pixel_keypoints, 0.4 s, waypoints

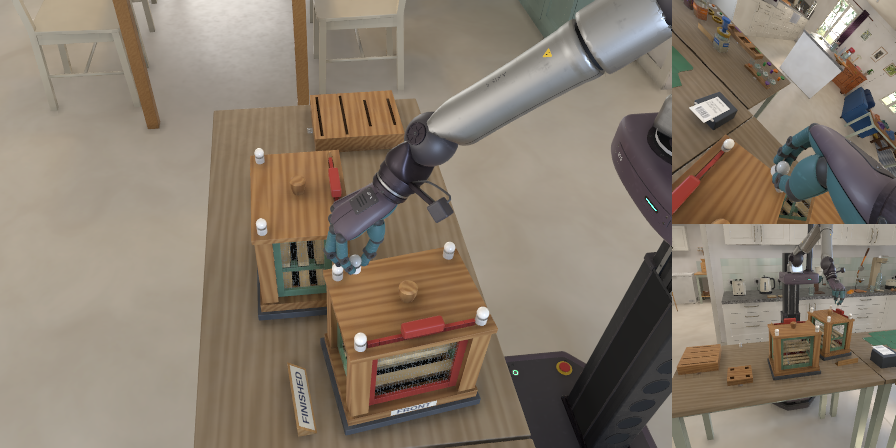R 32 60 972, 0 70 72, -95 23 -22, 10, tips 15 33 124, 24 57 126, 6 59 125, -10 43 56, -22 42 50. Base. Camera 1915, 0 -70 -72

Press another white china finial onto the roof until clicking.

R506392646511468631500470637t502516495i498491497m499493497r500499500l501500500
